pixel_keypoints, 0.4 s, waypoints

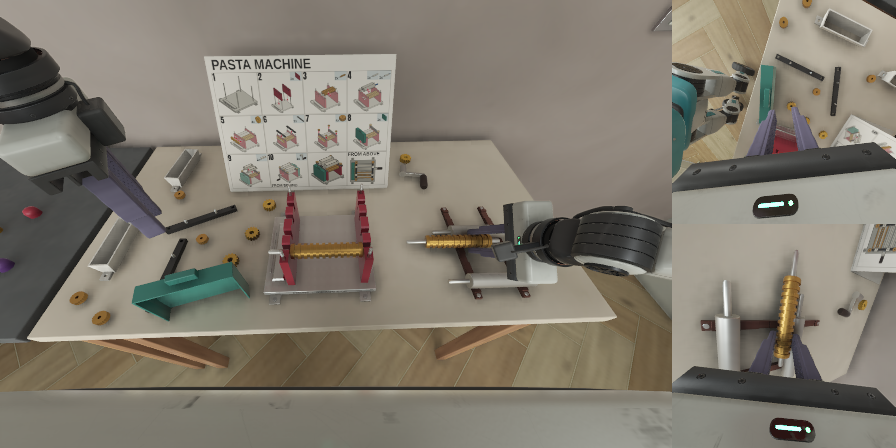R 312 38 535, -3 6 100, -1 -100 6, 30. L -271 -7 350, 0 60 80, -53 -68 51, 29. Base. Head 0 53. Camera 493, 0 -60 -80

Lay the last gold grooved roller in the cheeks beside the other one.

R701463340647499371646483374 L243386495312475496316508496 B500500500 E496499
